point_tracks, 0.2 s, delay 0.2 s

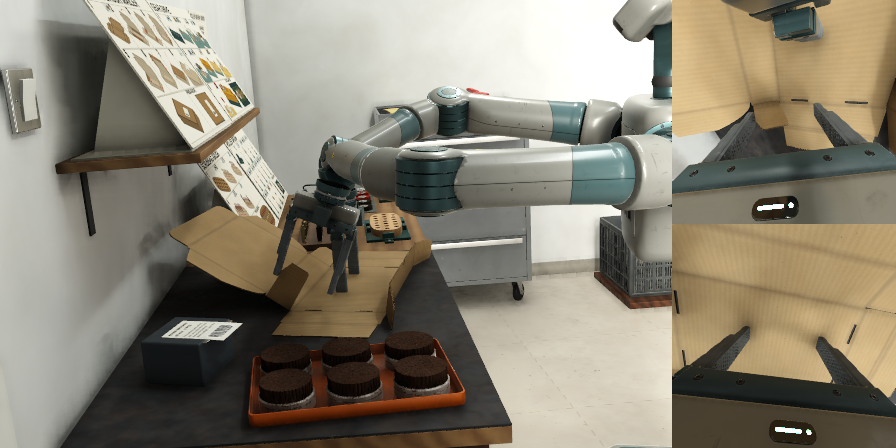R 27 121 1693, 8 97 23, 22 -24 94, 120. L -62 110 1520, -29 94 20, 94 32 -12, 105. Base. Camera 519, -8 -97 -23
0: (343.0, 224.9, 1.666)
1: (340.3, 286.5, 1.627)
2: (353.2, 267.4, 1.759)
10: (321.1, 221.6, 1.496)
11: (333.1, 287.3, 1.512)
12: (275.4, 267.2, 1.528)
base: (0.000, 0.000, 0.000)

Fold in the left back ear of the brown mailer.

0: (343.4, 232.6, 1.671)
1: (340.8, 294.3, 1.633)
2: (353.9, 274.5, 1.765)
10: (342.9, 226.9, 1.508)
11: (349.4, 292.7, 1.524)
12: (292.5, 270.6, 1.518)
